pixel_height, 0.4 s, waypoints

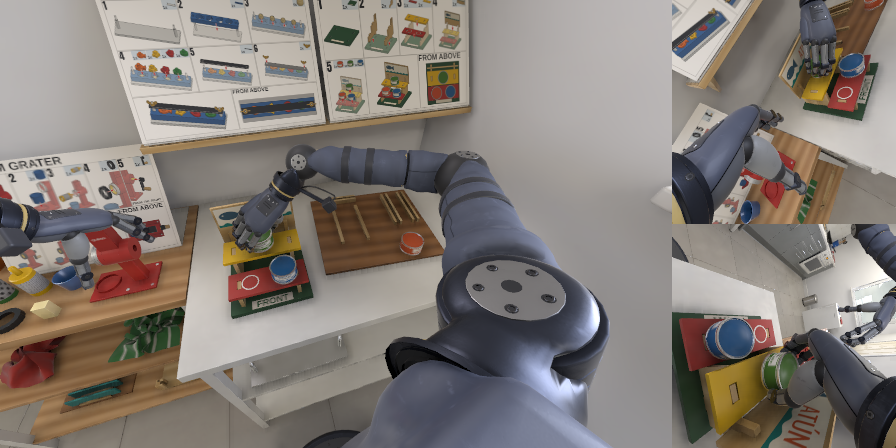R -185 461 426, -35 91 24, -57 0 -82, 59, tips 15 10 125, 21 84 125, 4 84 125, -12 79 122, -28 80 109. L -407 379 299, 0 100 0, -39 0 -92, 96, tips 15 12 123, 21 -106 124, 4 -106 125, -13 -107 122, -28 -104 102. Base. Head -45 44. Camera 591, 0 70 72, 100 0 0

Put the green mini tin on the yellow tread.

R261240118500502500484t501515498i499491499m500495499r500499500l500500500 L118257213 B500500500
